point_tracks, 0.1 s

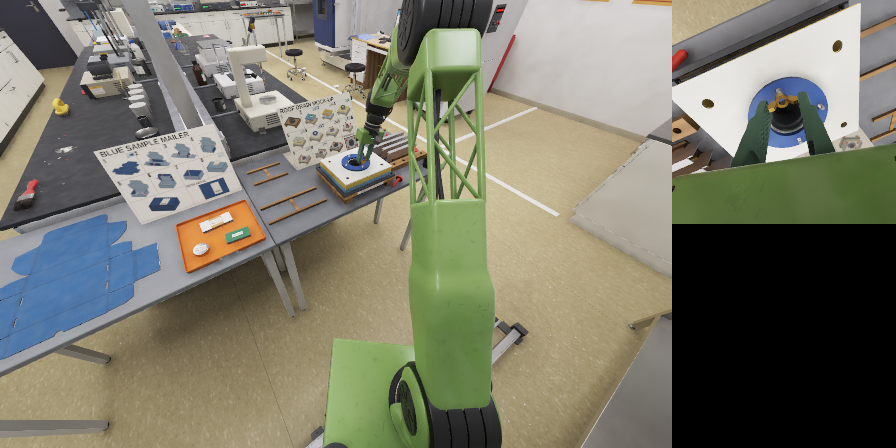R 119 -283 1003, -18 73 66, -87 19 -45, 35. Base. Head 5 49. Camera 704, 0 -66 -75
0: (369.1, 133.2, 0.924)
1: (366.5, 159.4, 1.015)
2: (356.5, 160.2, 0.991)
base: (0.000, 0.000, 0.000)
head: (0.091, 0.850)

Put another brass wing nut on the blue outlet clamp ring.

0: (368.7, 134.6, 0.928)
1: (365.7, 160.7, 1.018)
2: (356.7, 161.5, 0.995)
